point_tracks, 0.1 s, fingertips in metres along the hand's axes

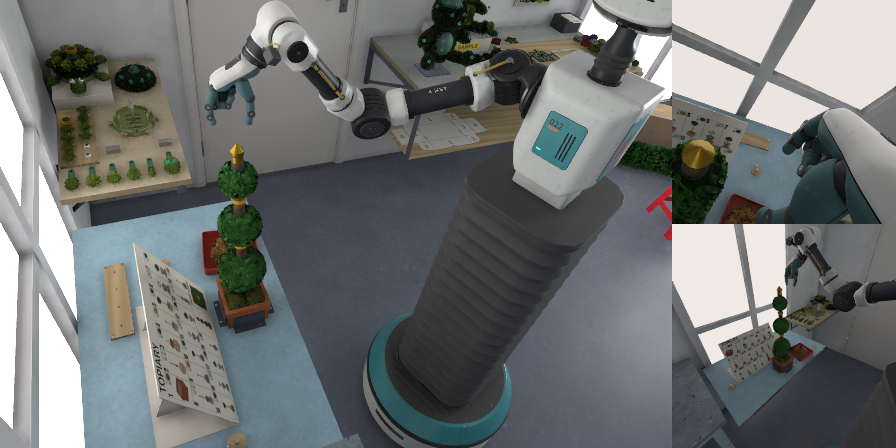R -228 -226 1031, -8 78 62, -98 5 -18, 39, tips 15 9 125, 15 84 126, 6 43 74, -10 40 65, -21 39 59. Base. Camera 1197, 11 -69 -71
0: (225.8, 63.6, 0.956)
1: (243.5, 118.3, 1.036)
2: (215.5, 118.5, 1.025)
3 thumb: (0.015, 0.009, 0.125)
4 index: (0.015, 0.084, 0.126)
5 middle: (0.006, 0.043, 0.074)
6 ring: (-0.010, 0.040, 0.065)
7 little: (-0.021, 0.039, 0.059)
base: (0.000, 0.000, 0.000)

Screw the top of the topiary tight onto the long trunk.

0: (224.3, 72.0, 1.022)
1: (241.5, 124.9, 1.091)
2: (216.6, 126.3, 1.079)
3 thumb: (0.015, 0.012, 0.125)
4 index: (0.015, 0.081, 0.126)
7 little: (-0.022, 0.039, 0.059)
